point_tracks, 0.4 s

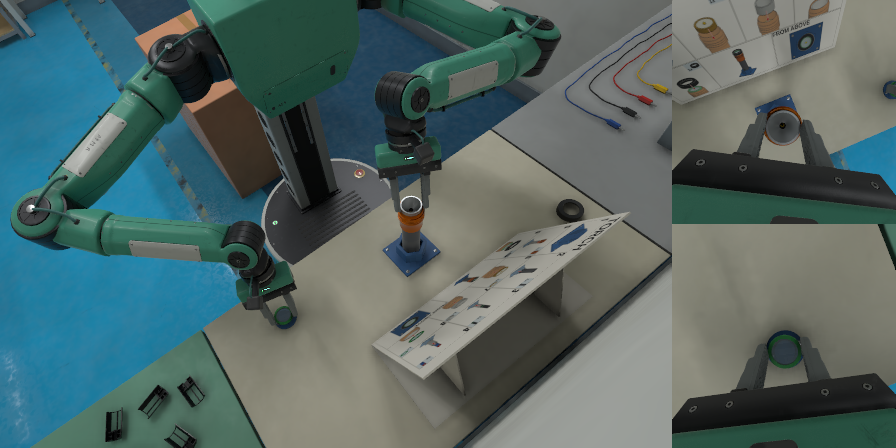R -116 196 903, 27 75 60, -92 38 -6, 40. L 144 -41 800, 17 81 56, -99 14 9, 42. Base. Camera 868, -15 -53 -84
0: (260.6, 275.8, 0.831)
1: (294.4, 307.8, 0.905)
2: (268.5, 318.7, 0.902)
10: (405.6, 144.2, 0.733)
11: (393.9, 203.9, 0.803)
12: (426.5, 199.3, 0.797)
base: (0.000, 0.000, 0.000)

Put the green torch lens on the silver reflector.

0: (260.1, 275.2, 0.828)
1: (292.1, 308.2, 0.902)
2: (269.9, 317.4, 0.899)
10: (405.6, 143.1, 0.731)
11: (389.1, 203.7, 0.802)
12: (431.5, 197.7, 0.794)
